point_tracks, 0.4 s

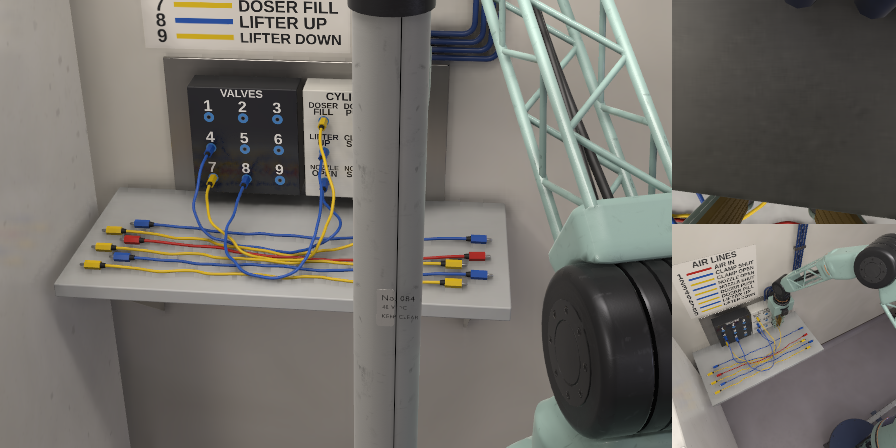R 97 -72 1772, 2 83 56, 99 5 -11, 22. Camera 856, -1 -88 -48
0: (392.1, 118.9, 1.705)
1: (379.1, 180.3, 1.774)
2: (403.8, 181.4, 1.770)

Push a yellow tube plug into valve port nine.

0: (391.7, 81.4, 1.654)
1: (378.3, 146.0, 1.723)
2: (403.7, 147.0, 1.718)
